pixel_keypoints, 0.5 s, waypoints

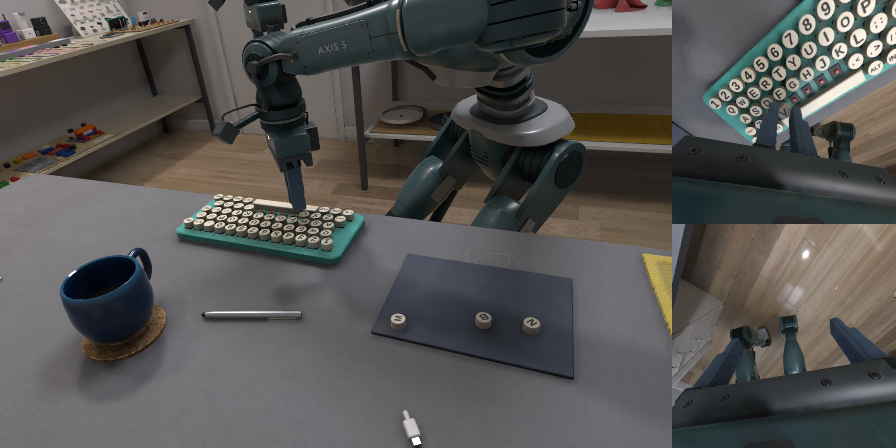R -135 -333 950, 10 85 52, -41 -44 80, 110. L -61 -39 702, 11 85 52, -29 -48 83, 15. Base. Camera 385, -10 -85 -52

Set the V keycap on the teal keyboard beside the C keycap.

R424169500 L441352517453456507455465525 B500500500
